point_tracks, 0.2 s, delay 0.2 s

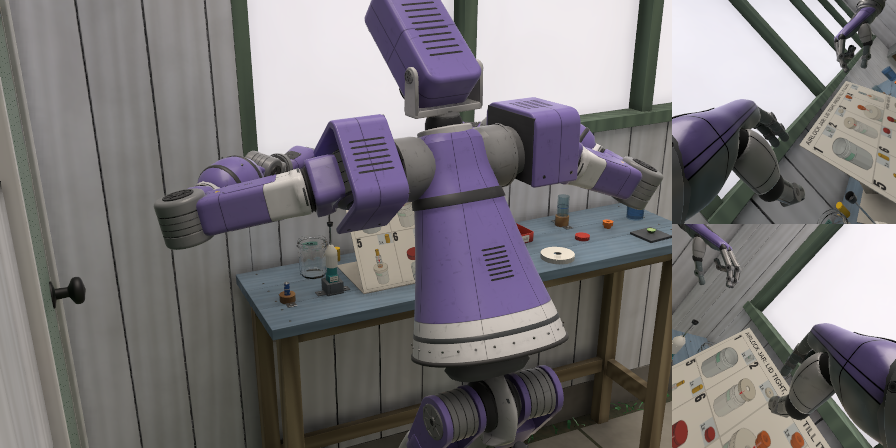R 265 -157 1922, -35 68 64, -81 -56 16, 18, tips 15 23 124, 15 70 125, 6 43 74, -10 40 66. L -56 -103 1838, 23 49 84, -41 83 -37, 62, tips 15 -8 124, 24 -85 126, 6 -85 125, -10 -40 66. Base. Camera 863, -3 -93 -36
0: (463.7, 122.6, 1.845)
1: (448.2, 163.9, 1.919)
2: (435.3, 155.4, 1.925)
3: (0.015, 0.023, 0.124)
4: (0.015, 0.070, 0.125)
5: (0.006, 0.043, 0.074)
6: (-0.010, 0.040, 0.066)
10: (297.6, 151.0, 1.737)
11: (304.2, 193.9, 1.823)
12: (318.7, 166.0, 1.853)
13: (0.015, -0.008, 0.124)
14: (0.024, -0.085, 0.126)
15: (0.006, -0.085, 0.125)
16: (-0.010, -0.040, 0.066)
base: (0.000, 0.000, 0.000)

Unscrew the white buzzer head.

0: (450.1, 146.3, 1.846)
1: (439.5, 186.3, 1.924)
2: (425.2, 181.1, 1.923)
3: (0.015, 0.024, 0.125)
10: (307.6, 152.0, 1.764)
11: (306.8, 199.7, 1.833)
12: (329.3, 178.5, 1.868)
